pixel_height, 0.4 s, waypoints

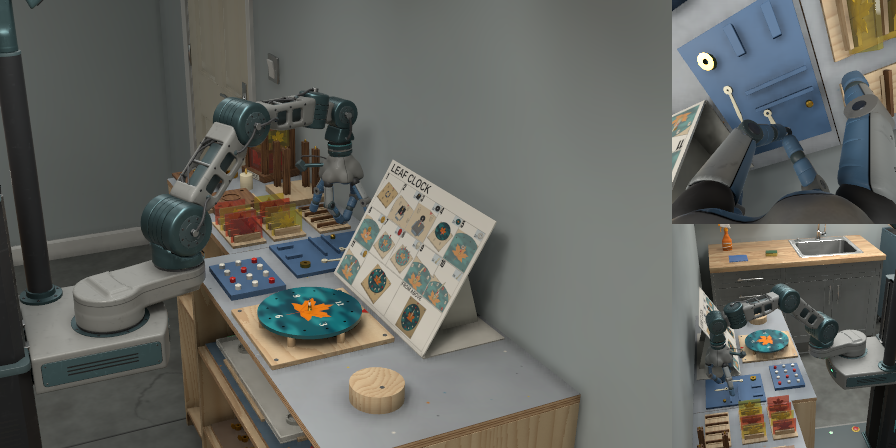R 17 793 2012, 4 100 -4, 69 0 72, 1, tips 0 -9 158, 102 0 153, 0 10 158, -102 0 154. Base. Camera 871, 0 38 93, 100 0 0

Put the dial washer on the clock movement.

R314218087501500501499t500505497i501500500m500492496r499500499 B500500500
